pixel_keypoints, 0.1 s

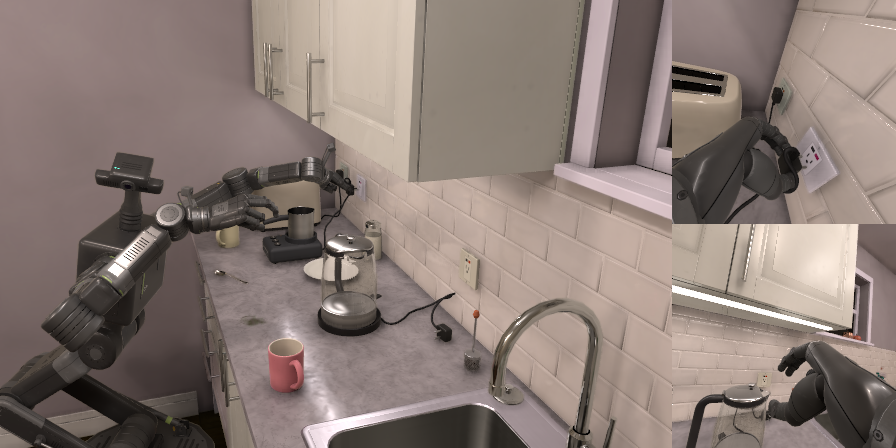R -168 -12 1462, 77 33 54, 62 -59 -52, 44, tips 15 17 124, 24 76 125, 6 77 125, -10 41 65, -22 39 60. L 43 -135 2214, 78 46 41, 32 27 -91, 30, tips 13 -23 124, 23 -67 126, 7 -68 126, -10 -43 56, -22 -42 51. Base. Camera 800, 0 -94 -33

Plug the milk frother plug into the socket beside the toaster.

R387465500422504501439478499t500500500i500500500m500500500r500500500l500500500 L485420501513445504509443498t506463486i498521493m499521492r500500500l500500500 B500500500
